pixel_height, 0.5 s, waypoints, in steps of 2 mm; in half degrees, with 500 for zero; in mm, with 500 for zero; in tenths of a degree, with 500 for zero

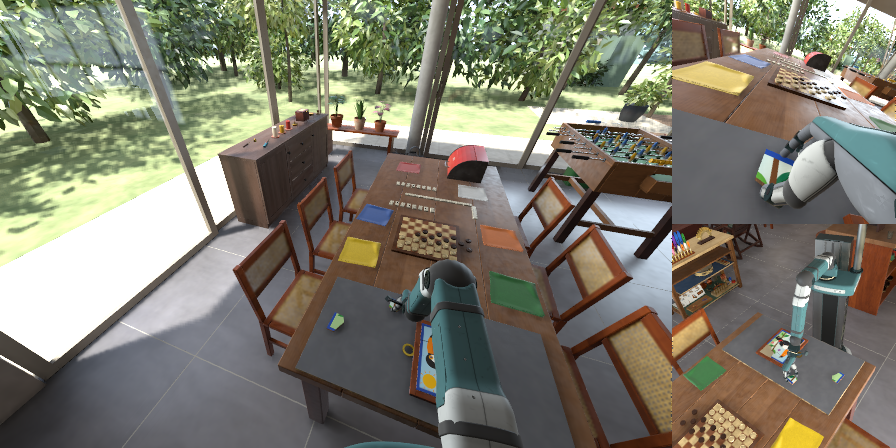R 265 927 639, -29 93 24, 59 -2 81, 29, tips 16 16 125, 15 76 126, 6 44 68. Base. Camera 1715, 0 61 80, 100 0 0

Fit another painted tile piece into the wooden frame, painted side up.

R395303394482436450485t499510498i501490498m500500496
